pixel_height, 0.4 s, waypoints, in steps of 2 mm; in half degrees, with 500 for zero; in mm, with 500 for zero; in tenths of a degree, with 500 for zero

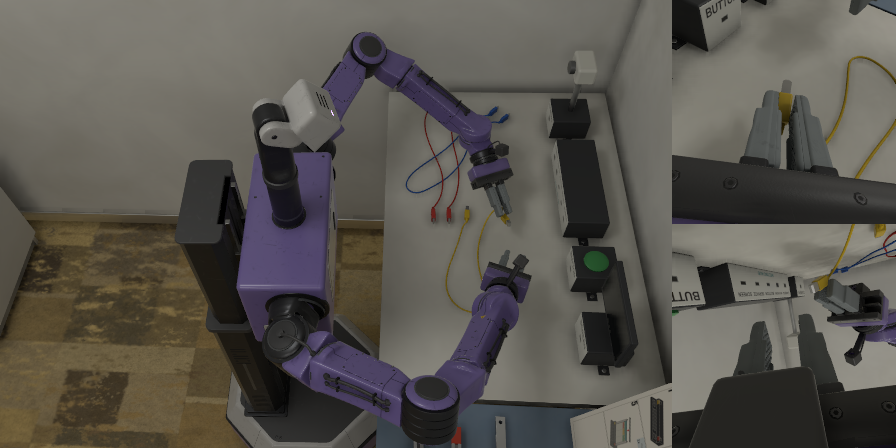R 327 1347 796, 37 42 83, -91 -1 41, 26. L 330 1381 959, 28 43 -86, -95 0 -31, 12. Base. Camera 2224, -5 83 56, 100 6 0

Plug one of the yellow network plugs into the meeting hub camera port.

R503229429509466497500 L502208424494546500488 B500500500
